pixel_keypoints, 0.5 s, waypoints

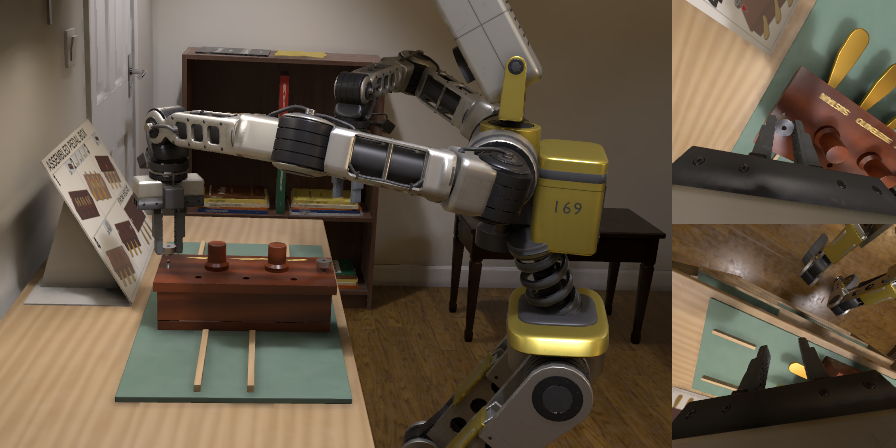R 21 -59 1742, -6 96 28, 68 24 -69, 40. L -286 37 1503, -5 96 29, 92 -7 40, 23. Base. Camera 614, 5 -96 -28

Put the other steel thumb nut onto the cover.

R513365500 L333437501338538498326539504 B500500500
